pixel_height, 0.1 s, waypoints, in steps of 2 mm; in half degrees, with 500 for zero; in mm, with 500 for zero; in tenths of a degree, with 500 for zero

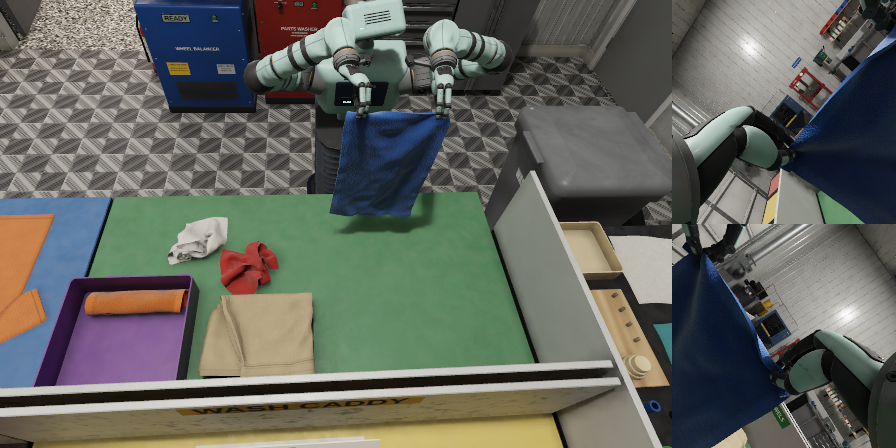R 88 632 773, 4 82 -57, 35 -55 -76, 3, tips 16 33 103, 17 49 105, 3 49 104. L 282 634 785, 4 82 -57, 2 57 82, 0, tips 10 -34 103, 18 -46 104, 3 -47 105. Base. Camera 1953, 4 81 58, 100 -5 0

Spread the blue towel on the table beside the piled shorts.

R360112662501500500497t498505498i501496499m500499499 L440112661500500500499t503492497i499504498m500502499
